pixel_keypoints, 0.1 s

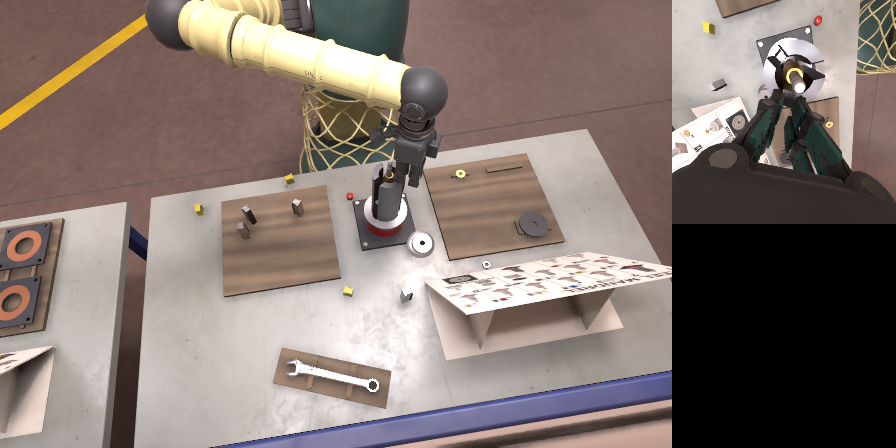R 156 -107 873, 7 46 89, 37 -84 40, 13. Base. Camera 993, -6 -45 -89

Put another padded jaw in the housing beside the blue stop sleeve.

R577370501570431502574417499 B500500500
